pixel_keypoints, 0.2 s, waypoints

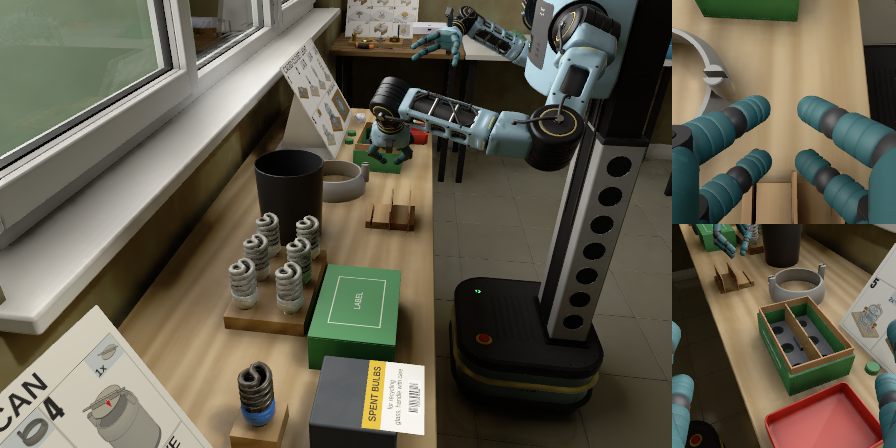R 296 -509 1567, -53 66 -53, -83 -28 48, 112, tips 19 -66 131, 19 66 131, -19 66 131, -19 -66 131. L 129 -167 1225, 10 34 93, 99 8 -14, 14, tips 19 15 131, 19 -15 131, -19 -15 131, -19 15 131. Base. Camera 1373, 0 -86 -51

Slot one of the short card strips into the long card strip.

R613218500617250500577242500t500500500i500500500m500500500r500500500 L556375466565420465546418466t500500500i500499500m500499500r500501500
